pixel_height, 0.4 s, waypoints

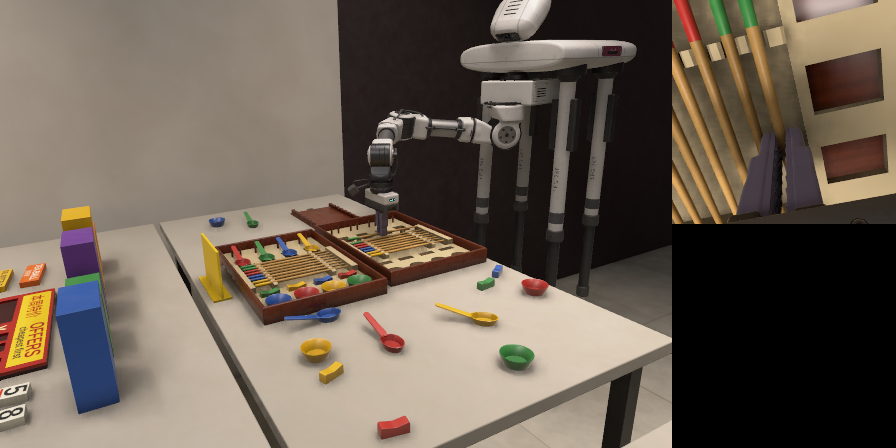R 116 453 1369, 0 100 1, -45 0 89, 6. Base. Camera 492, -1 30 95, 100 4 0

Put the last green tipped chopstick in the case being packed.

R381232032500500500515
